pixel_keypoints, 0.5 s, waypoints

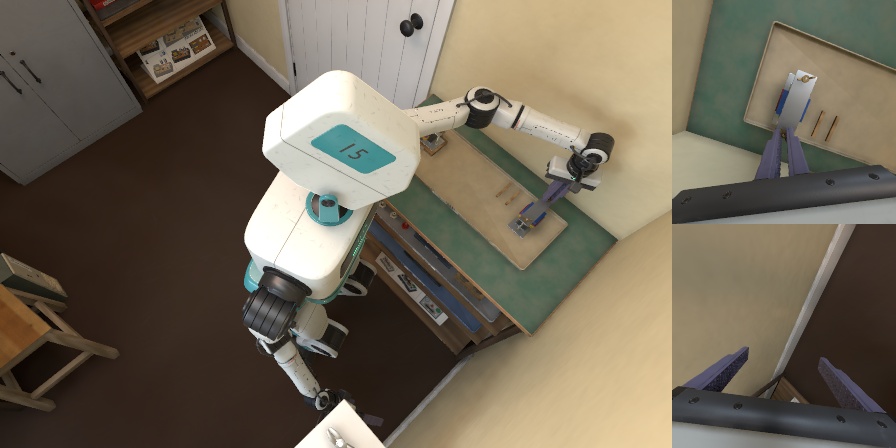R 99 651 1491, 62 45 65, -66 -16 74, 128. L 642 -80 1292, 0 41 91, -94 -31 14, 10. Base. Camera 2038, 0 -41 -91

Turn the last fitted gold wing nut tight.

R507769500 L731429500710454501712463498 B500500500
